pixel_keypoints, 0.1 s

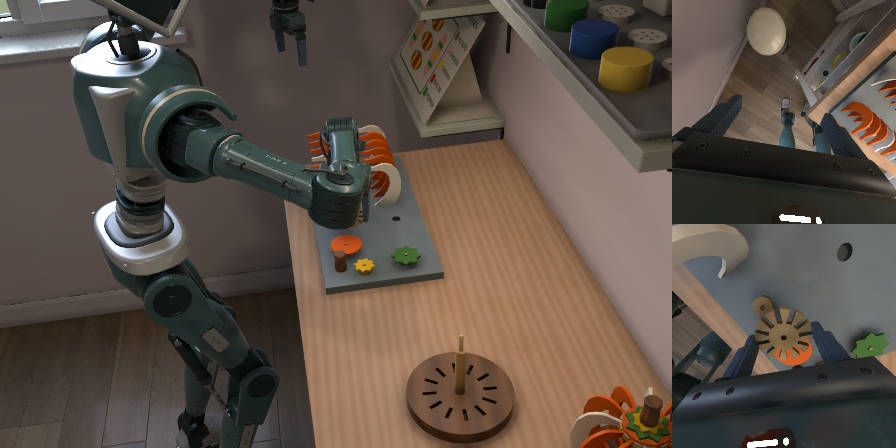R 25 -21 1662, 7 80 59, 98 6 -19, 73. L -118 -452 1985, 7 80 59, 52 48 -71, 110. Base. Camera 1902, -7 -81 -59

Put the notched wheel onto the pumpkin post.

R517426466502490472537501462 L450180500467257500444234500 B500500500
